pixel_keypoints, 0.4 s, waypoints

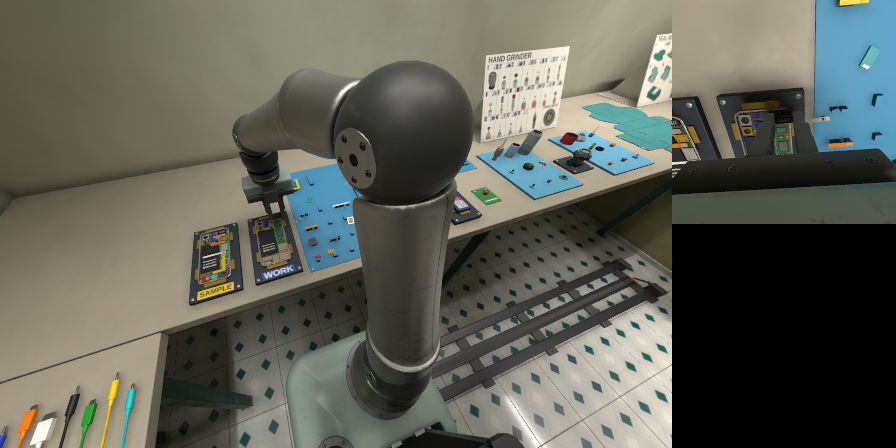R -162 -30 614, 1 66 75, 94 -26 22, 21. Camera 485, 0 -65 -76

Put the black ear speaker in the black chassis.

R426432502431486505443482502
